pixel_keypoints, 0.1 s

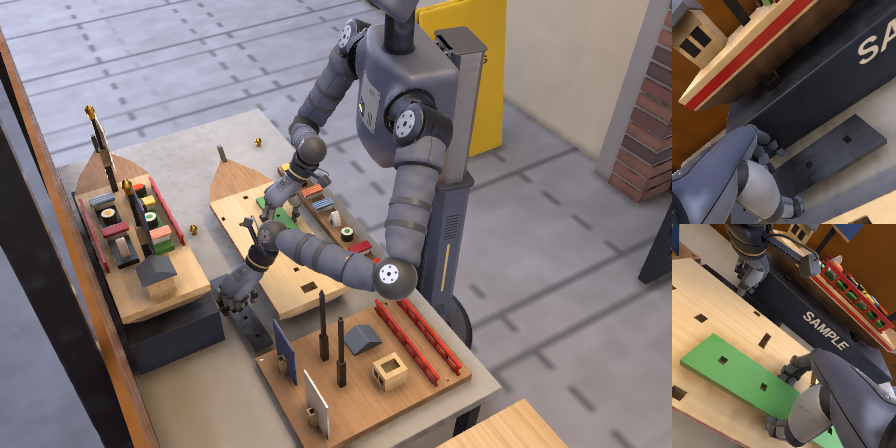R -144 -4 1707, 1 74 67, -88 32 -35, 46, tips 15 15 124, 24 75 125, 7 76 125, -10 43 56, -22 42 50. L -239 200 1555, 1 74 67, 85 -36 38, 39, tips 15 -9 125, 15 -84 126, 7 -43 74, -10 -41 66, -21 -39 60. Base. Camera 1205, -1 -74 -67

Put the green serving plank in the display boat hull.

R443445500458490501434503499t500498500i500503500m500503500r500499500l501499500 L398574506416615506391632504t500501500i500500500m500500500r500500499l500500500 B500500500
